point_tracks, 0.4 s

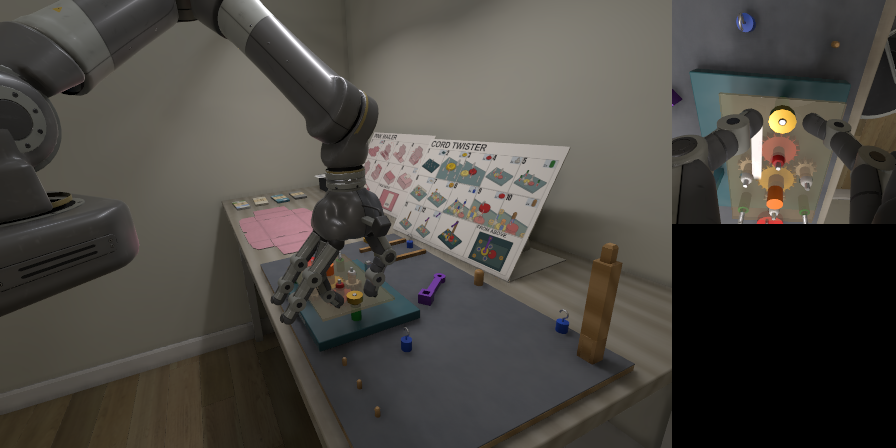R 29 110 570, 8 95 31, -91 19 -37, 39, tips 0 -33 176, 30 120 161, 0 29 178, -30 119 161. Base. Camera 374, -8 -95 -32
0: (347.6, 220.9, 0.533)
1: (367.7, 284.6, 0.581)
2: (336.2, 294.0, 0.559)
3: (0.000, -0.033, 0.176)
4: (0.030, 0.120, 0.161)
5: (0.000, 0.029, 0.178)
6: (-0.030, 0.119, 0.161)
base: (0.000, 0.000, 0.000)

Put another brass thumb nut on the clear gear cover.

0: (347.4, 199.3, 0.528)
1: (366.8, 264.7, 0.579)
2: (336.7, 274.4, 0.553)
3: (0.000, -0.032, 0.176)
4: (0.030, 0.125, 0.158)
5: (0.000, 0.028, 0.177)
6: (-0.030, 0.125, 0.157)
